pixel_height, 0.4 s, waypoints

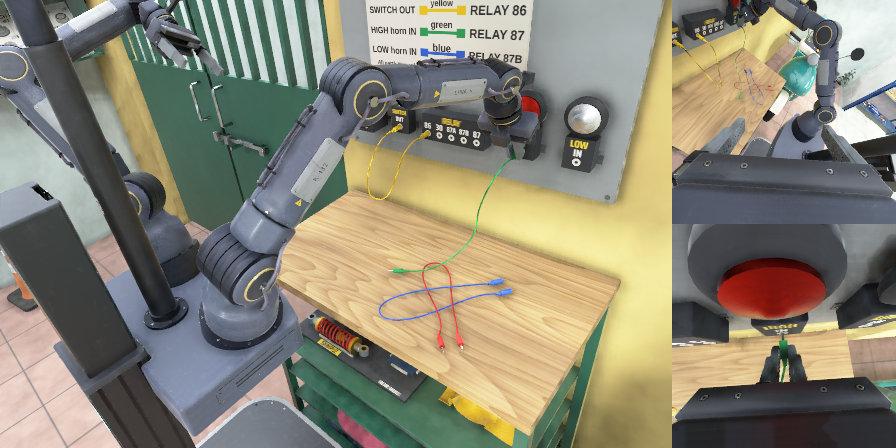R 344 473 940, 34 87 35, 72 0 -69, 11. L -332 217 1033, 61 58 -54, -35 -41 -84, 110. Base. Camera 783, -7 54 84, 99 13 0

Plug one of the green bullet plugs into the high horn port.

R515151309501500500489 L199065566 B500500500
